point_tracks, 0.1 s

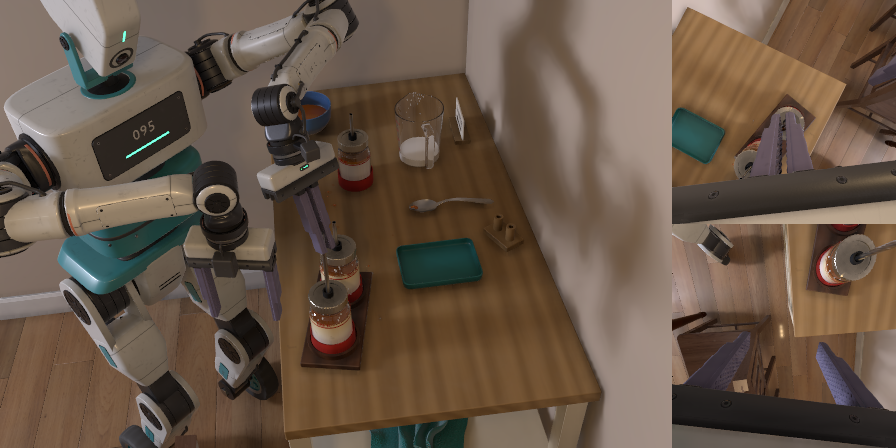R -147 139 1211, 8 73 68, 99 3 -15, 92. L -21 34 1280, 29 86 42, -76 48 -44, 7. Base. Camera 1163, -8 -73 -67
0: (232.1, 256.6, 1.130)
1: (211.9, 306.4, 1.220)
2: (278.3, 309.9, 1.202)
10: (301.3, 181.3, 1.230)
11: (316.9, 246.3, 1.275)
12: (328.7, 238.8, 1.286)
base: (0.000, 0.000, 0.000)

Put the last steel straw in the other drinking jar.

0: (232.0, 256.6, 1.130)
1: (211.8, 306.3, 1.220)
2: (278.3, 309.9, 1.202)
10: (303.1, 193.6, 1.248)
11: (318.6, 257.1, 1.293)
12: (329.7, 250.0, 1.304)
